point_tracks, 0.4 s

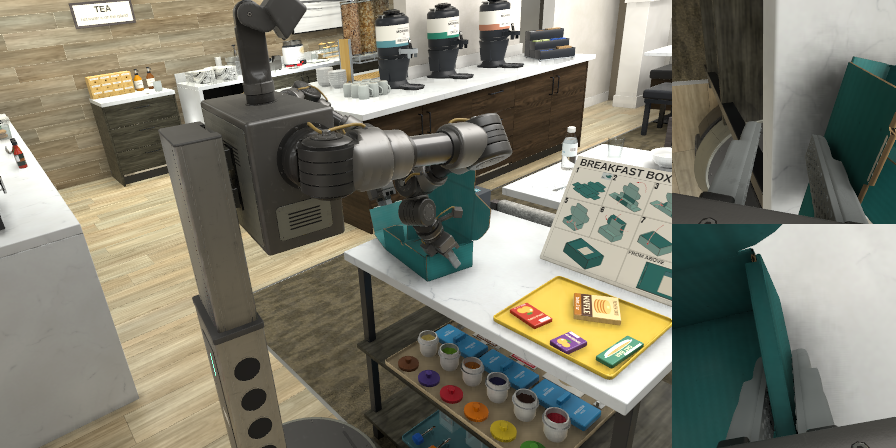R 324 103 1375, 56 64 52, 40 34 -85, 14. L 178 -19 1662, 28 96 2, 33 -7 -94, 35. Base. Camera 719, -10 -91 -41
0: (432.2, 232.8, 1.313)
1: (448.6, 257.9, 1.389)
2: (455.9, 262.8, 1.360)
10: (378.2, 182.8, 1.660)
11: (391.8, 216.6, 1.637)
12: (384.8, 218.0, 1.688)
base: (0.000, 0.000, 0.000)

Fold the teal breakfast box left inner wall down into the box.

0: (431.8, 235.4, 1.314)
1: (449.1, 259.6, 1.391)
2: (456.4, 264.5, 1.362)
10: (377.6, 178.9, 1.595)
11: (400.1, 209.5, 1.571)
12: (393.0, 212.7, 1.623)
